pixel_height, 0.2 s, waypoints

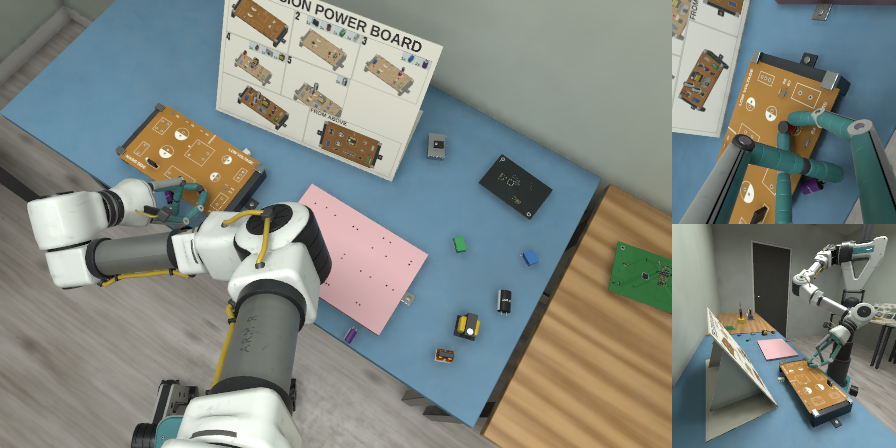R -242 920 407, 49 72 49, -51 69 -51, 40, tips 0 54 154, 11 5 200, -12 6 201. Base. Camera 983, 3 94 34, 100 -3 0

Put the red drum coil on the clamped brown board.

R199188061500500500485t500500500i492500498m508499498 B500500500
